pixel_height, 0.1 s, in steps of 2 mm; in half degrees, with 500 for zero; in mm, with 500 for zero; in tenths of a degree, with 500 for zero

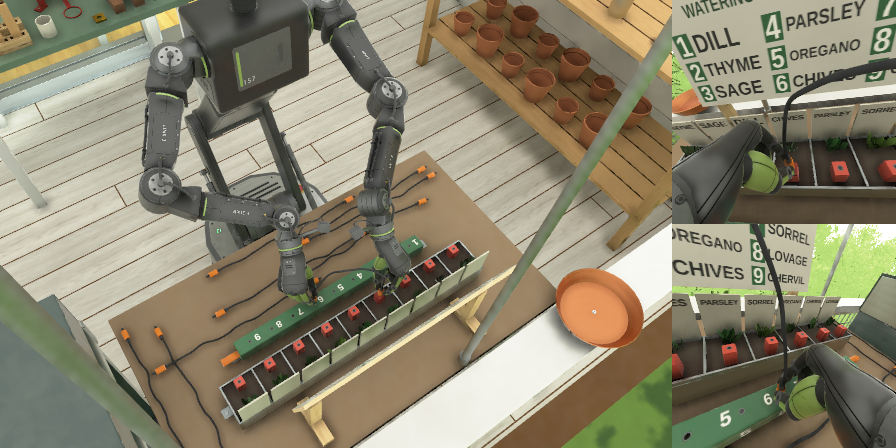R -22 1340 618, 41 90 -17, -19 -9 -98, 0, tips 15 36 123, 16 57 125, 7 45 63, -10 42 56, -22 42 51. L 148 1295 626, -24 91 -35, -81 1 58, 0, tips 15 -38 124, 16 -59 125, 6 -45 63, -10 -42 56, -22 -41 51. Base. Camera 2206, 2 85 53, 100 -3 0

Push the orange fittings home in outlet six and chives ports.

R312298429501500501500t505537480i508461477m500499501r500500500l500500500 L381288451501500500501t505463479i508538477m500500500r500499499l501501501 B500500500
